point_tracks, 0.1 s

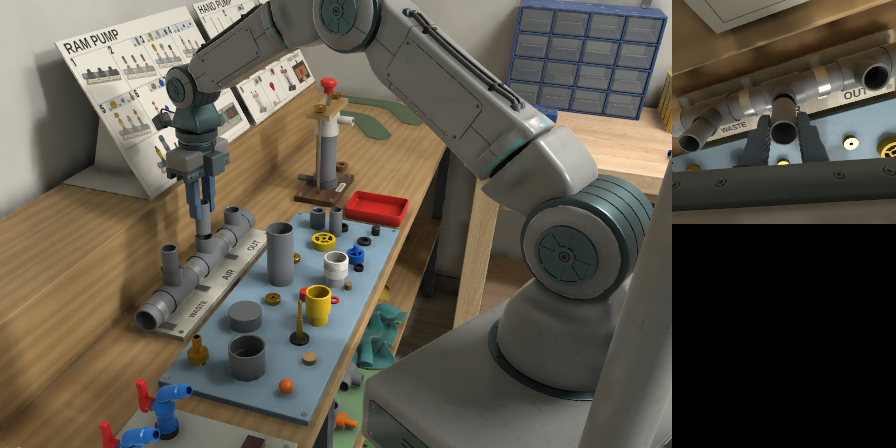R -240 -28 1100, -4 88 47, 50 -39 77, 25. Base. Camera 1433, 4 -88 -48
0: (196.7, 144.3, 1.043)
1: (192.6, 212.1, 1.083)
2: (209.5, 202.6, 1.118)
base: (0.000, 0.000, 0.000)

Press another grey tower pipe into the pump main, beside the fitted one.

0: (197.2, 153.2, 1.051)
1: (197.8, 217.5, 1.100)
2: (205.6, 213.0, 1.116)
